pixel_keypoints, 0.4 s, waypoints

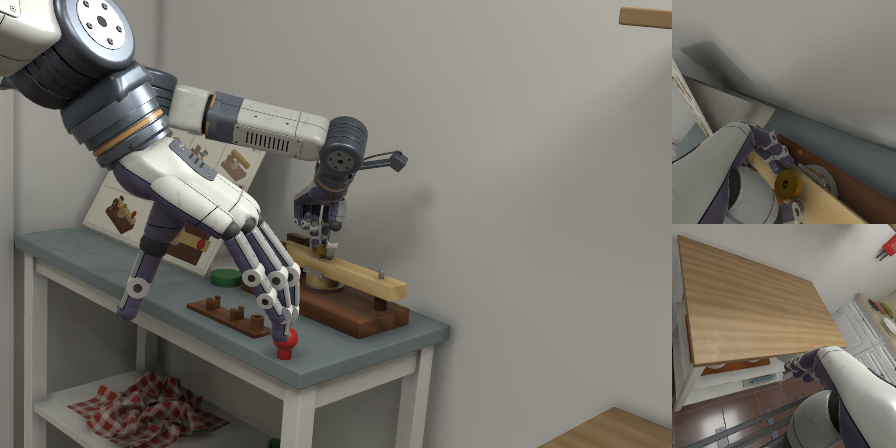R -102 68 718, -8 97 24, 100 8 3, 96, tips 15 -12 123, 21 106 124, 4 106 125, -13 107 122, -28 104 102. L -19 40 1595, -7 97 24, 30 25 -92, 35, tips 15 -22 124, 24 -72 125, 6 -72 125, -10 -40 66, -21 -39 60. Base. Camera 1409, 8 -97 -24

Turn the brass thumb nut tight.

R377402500295620500443637500 L493431499496540499480526499t500501500i500500500m500499500r500500500l500500500 B500500500
